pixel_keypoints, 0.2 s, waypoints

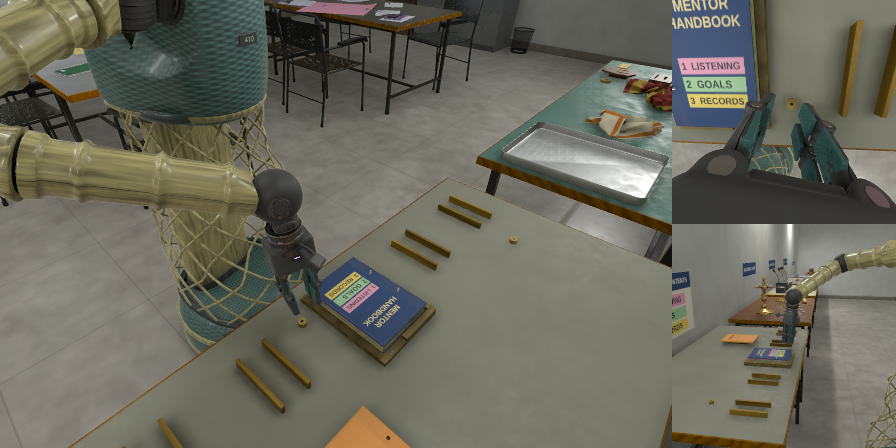R -67 139 763, 13 79 59, -87 38 -32, 34. Base. Camera 653, 0 -79 -61

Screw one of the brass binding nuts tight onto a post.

R458540489476601496452620487 B500500500
